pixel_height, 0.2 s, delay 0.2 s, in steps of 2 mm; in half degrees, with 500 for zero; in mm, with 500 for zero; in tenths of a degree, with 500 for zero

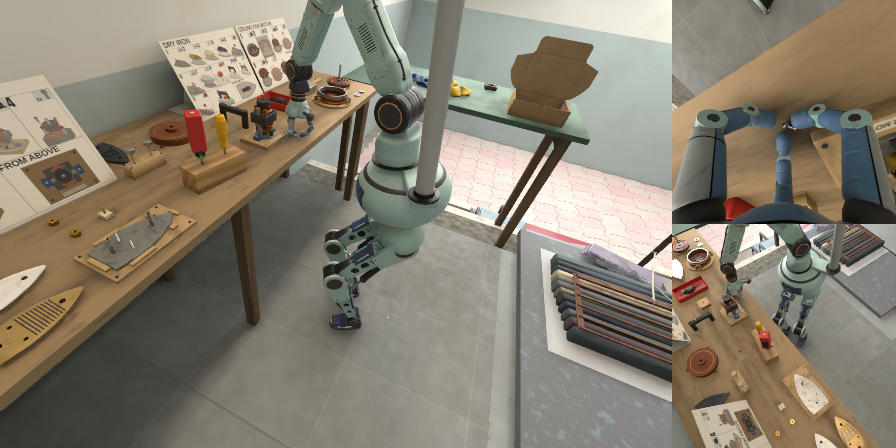R -97 590 1190, 0 100 0, -99 0 -12, 20, tips 0 -18 132, 15 9 132, -15 9 132. Base. Camera 1412, 7 66 75, 99 -10 0

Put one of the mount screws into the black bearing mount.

R296136409500500500499t500503500i498499501m502499500 B500500500
